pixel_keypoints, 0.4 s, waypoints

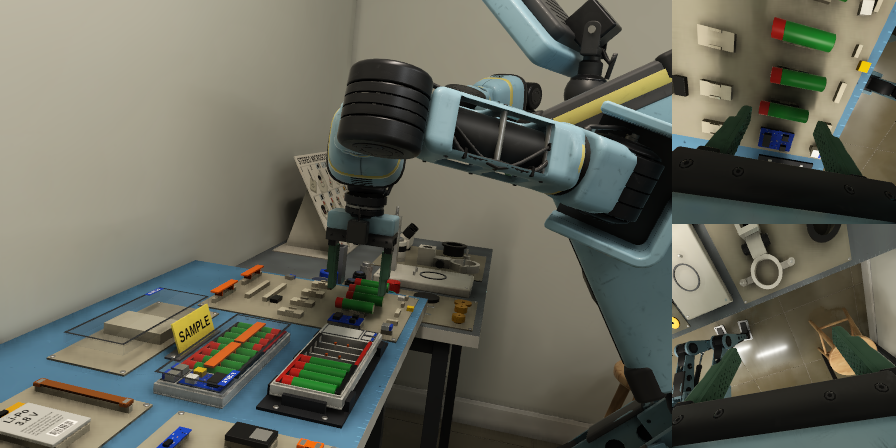R 461 -125 1649, -9 98 18, 40 -13 91, 110. L 35 101 1051, -9 98 18, 96 13 -25, 75. Base. Camera 341, 9 -98 -18

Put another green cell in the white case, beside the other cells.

R680359500 L525500503546612503491598503 B500500500
